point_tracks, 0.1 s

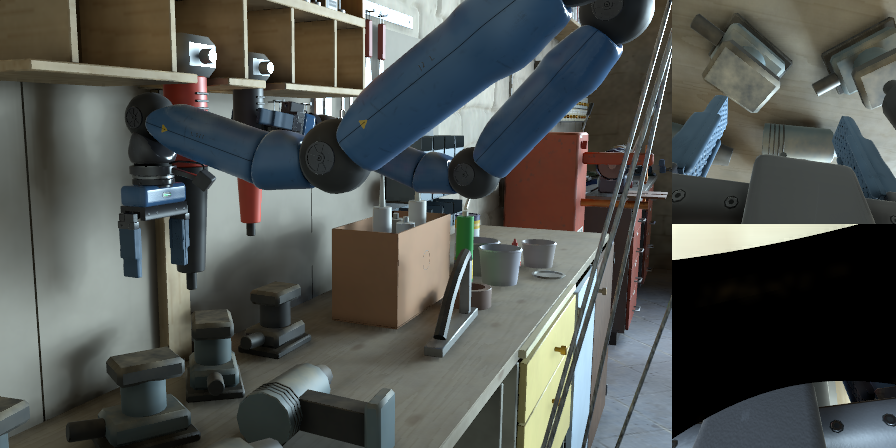R -164 -206 1316, -76 -9 -65, -64 -11 76, 80. L -278 60 1069, 0 99 15, 46 -13 88, 94. Camera 475, 0 -99 -15
0: (298.7, 126.9, 1.394)
1: (263.9, 115.5, 1.278)
2: (235.4, 115.7, 1.354)
10: (152.8, 184.8, 1.051)
11: (180.1, 255.5, 1.119)
12: (129.5, 268.8, 1.019)

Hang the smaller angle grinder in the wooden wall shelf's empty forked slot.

0: (298.7, 128.0, 1.395)
1: (263.8, 116.7, 1.279)
2: (235.4, 117.0, 1.355)
10: (152.6, 185.0, 1.052)
11: (180.0, 255.6, 1.119)
12: (129.3, 268.9, 1.019)
